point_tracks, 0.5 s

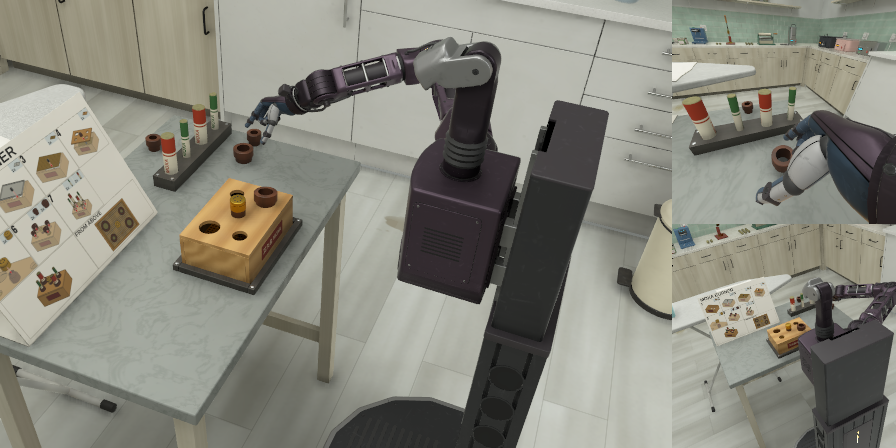R -186 -216 1671, -56 79 24, -50 -56 66, 49, tips 13 -4 104, 12 79 107, 5 37 62, -9 34 55, -19 34 49. Base. Camera 996, 5 -78 -63
0: (283.0, 86.4, 1.642)
1: (261.3, 136.9, 1.648)
2: (248.5, 122.9, 1.693)
3: (0.013, -0.004, 0.104)
4: (0.012, 0.079, 0.107)
5: (0.005, 0.037, 0.062)
6: (-0.009, 0.034, 0.055)
7: (-0.019, 0.034, 0.049)
base: (0.000, 0.000, 0.000)

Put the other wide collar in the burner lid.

0: (280.8, 94.5, 1.693)
1: (256.7, 141.9, 1.707)
2: (249.0, 127.1, 1.758)
3: (0.012, -0.005, 0.105)
4: (0.012, 0.083, 0.105)
7: (-0.018, 0.034, 0.049)
